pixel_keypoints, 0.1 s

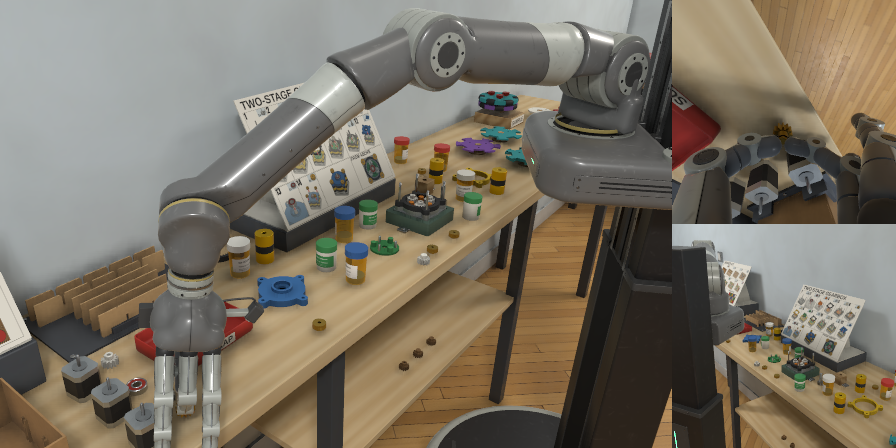R -218 250 871, -13 93 34, 26 37 -89, 3, tips 0 -15 158, 30 96 176, 0 11 160, -30 99 174. Base. Camera 647, 1 -90 -44

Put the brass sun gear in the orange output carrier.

R352618487348723485349735490t500504497i500498500m500492496r500496502 B500500500
